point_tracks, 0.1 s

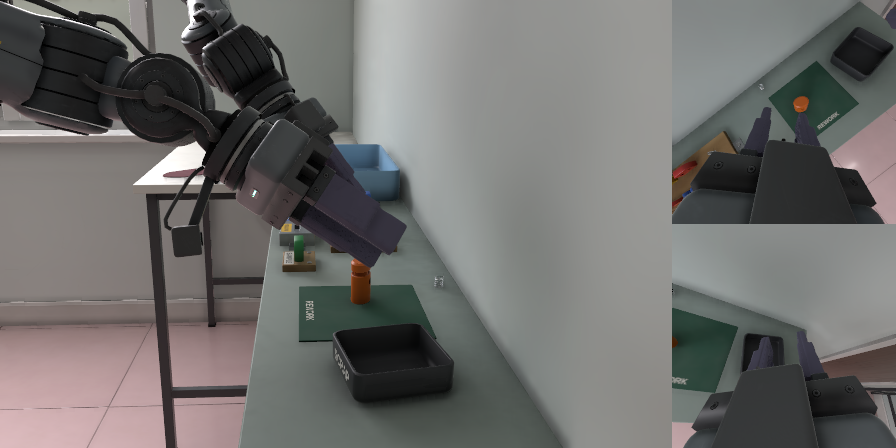R 35 14 545, 83 55 8, 27 -28 -92, 37. L 5 -28 762, 59 80 -6, -66 43 -62, 36. Base. Camera 1110, 0 -96 -27
0: (256.9, 160.8, 0.536)
1: (365.5, 247.7, 0.572)
2: (387.6, 230.4, 0.519)
10: (279.9, 118.7, 0.770)
11: (323.3, 209.2, 0.745)
12: (354.4, 189.6, 0.779)
base: (0.000, 0.000, 0.000)

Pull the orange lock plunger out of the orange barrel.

0: (259.6, 175.1, 0.548)
1: (364.1, 252.2, 0.596)
2: (391.7, 234.6, 0.546)
10: (286.6, 124.0, 0.779)
11: (323.4, 214.6, 0.747)
12: (360.1, 194.2, 0.773)
